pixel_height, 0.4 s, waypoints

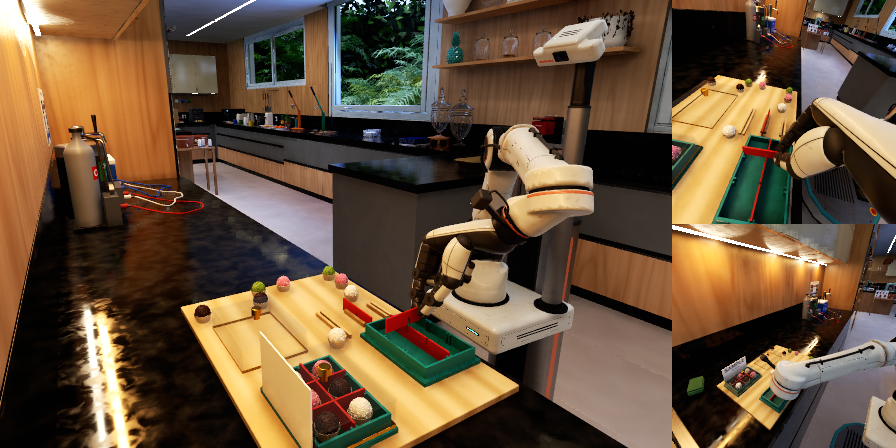R 152 347 697, -40 91 -12, -37 -3 93, 0, tips 23 58 176, 25 75 178, 9 64 89, -14 61 80, -31 59 72. Camera 425, 0 27 96, 100 0 0

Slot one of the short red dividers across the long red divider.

R421306074500500500500t506529488i503472486m500500500r500500500l501500500
